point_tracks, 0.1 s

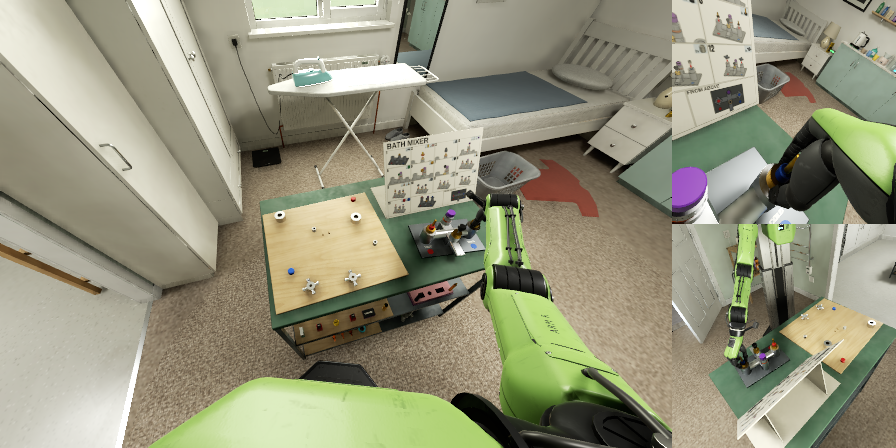R 513 -6 816, -7 52 85, 82 -46 34, 15, tips 14 25 125, 16 63 126, 7 45 69, -10 41 62. Base. Camera 734, 0 -60 -80
0: (498.3, 201.5, 0.714)
1: (472.8, 223.4, 0.811)
2: (478.5, 219.1, 0.822)
3: (0.014, 0.025, 0.125)
4: (0.016, 0.063, 0.126)
5: (0.007, 0.045, 0.069)
6: (-0.010, 0.041, 0.062)
base: (0.000, 0.000, 0.000)

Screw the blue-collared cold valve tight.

0: (498.3, 201.3, 0.714)
1: (472.4, 223.5, 0.810)
2: (478.6, 218.8, 0.823)
3: (0.015, 0.022, 0.124)
4: (0.015, 0.068, 0.126)
5: (0.007, 0.045, 0.068)
